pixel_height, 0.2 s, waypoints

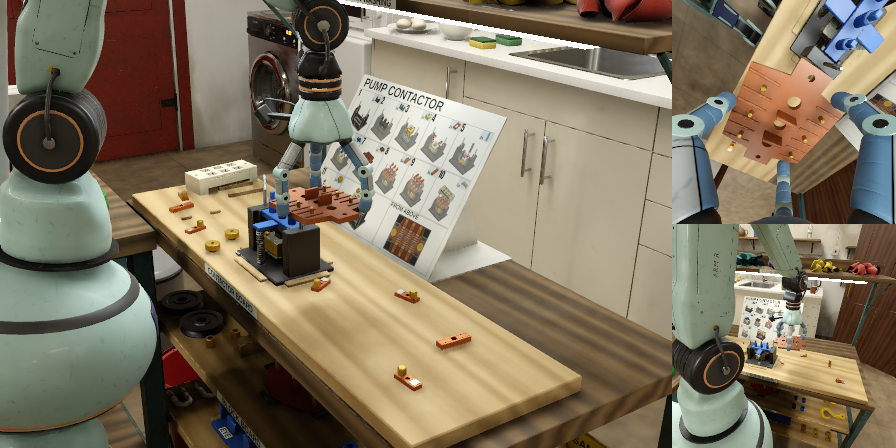R -21 398 1093, 0 100 -1, 79 0 61, 117, tips 0 -66 147, 57 32 146, -58 32 147. Base. Camera 589, 0 37 93, 100 0 0

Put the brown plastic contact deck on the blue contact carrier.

R306180199501504501485t500508501i486493501m514494501
